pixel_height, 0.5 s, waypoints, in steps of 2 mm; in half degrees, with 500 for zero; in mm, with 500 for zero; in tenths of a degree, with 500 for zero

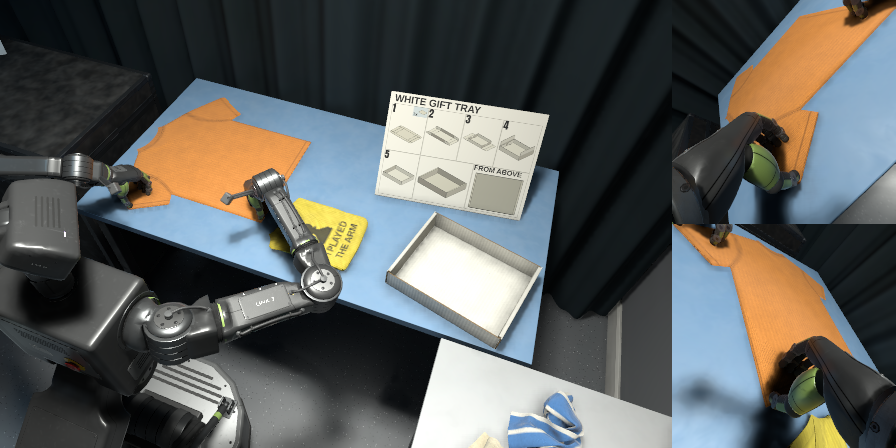R -210 1076 925, 0 100 0, -41 0 91, 40, tips 15 19 124, 21 74 125, 4 74 125, -12 75 121, -27 77 109. L -557 1076 964, 0 100 1, -57 1 -82, 46, tips 15 -16 125, 21 -77 125, 4 -77 125, -12 -78 121, -28 -79 110. Base. Camera 1892, 1 78 63, 100 -1 0

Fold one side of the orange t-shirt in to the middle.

R256208406499500500486t500508501i500492500m500491501r500493500l500491500 L138197406500500500484t500491499i500508500m500509500r500507500l500509499 B500500500
